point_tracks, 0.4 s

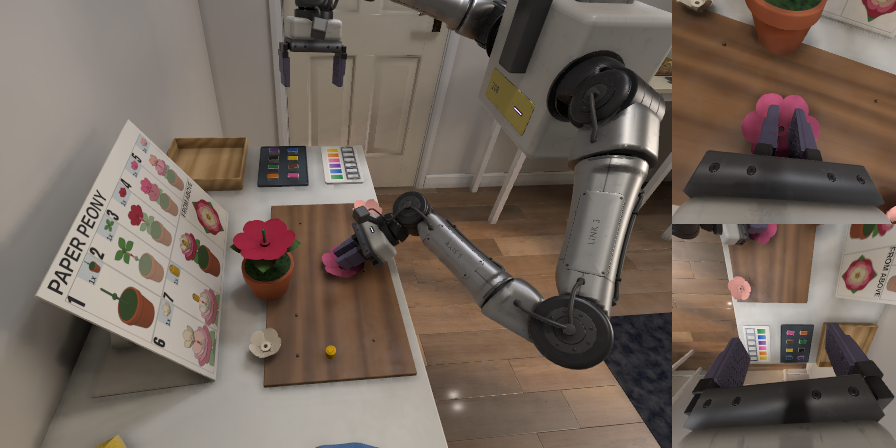R -47 -283 722, -6 85 52, -95 12 -30, 94. L 16 71 784, -82 53 22, -24 -67 70, 16. Camera 1441, 4 -73 -68
0: (313.0, 6.5, 0.660)
1: (338.7, 77.8, 0.739)
2: (282.1, 77.7, 0.705)
10: (391.0, 227.0, 0.757)
11: (340.4, 250.6, 0.796)
12: (344.7, 263.1, 0.771)

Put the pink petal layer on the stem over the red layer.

10: (391.9, 222.3, 0.748)
11: (341.0, 247.4, 0.785)
12: (344.6, 257.9, 0.764)
